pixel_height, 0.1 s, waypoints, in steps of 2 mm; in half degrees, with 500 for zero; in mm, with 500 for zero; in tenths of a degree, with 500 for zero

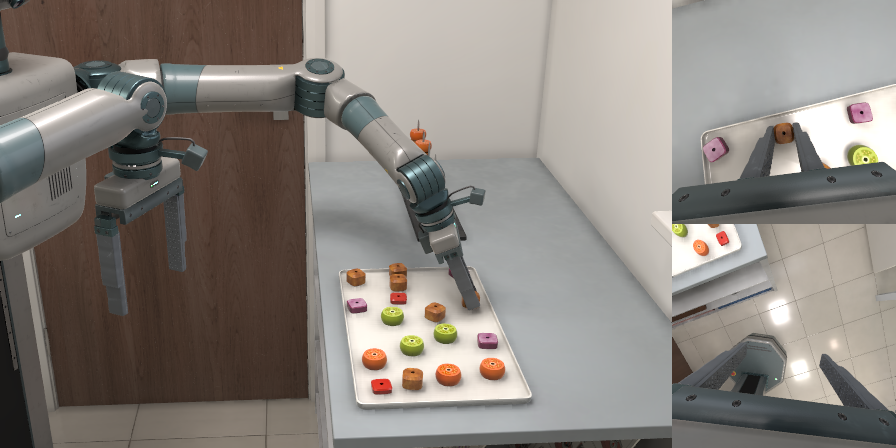R -260 569 1067, 0 100 0, -41 0 -91, 128. L 255 799 1443, 40 92 -2, -4 0 -100, 32. Base. Camera 1644, 0 41 91, 100 0 0

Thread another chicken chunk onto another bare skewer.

R148281538500500500500 L465260453500501500497 B500500500
